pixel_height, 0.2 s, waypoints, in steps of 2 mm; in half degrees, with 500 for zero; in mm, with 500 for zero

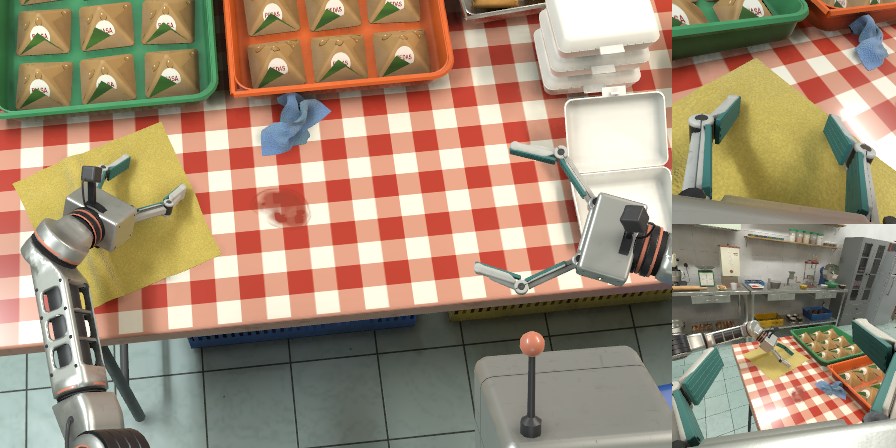R 191 1261 585, -94 7 33, 30 -29 91, 144. L -315 1690 837, 41 55 73, 87 0 -50, 101. Camera 2469, 0 91 41, 100 0 0

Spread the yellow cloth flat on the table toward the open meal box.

R491206604 L185194389498513502499
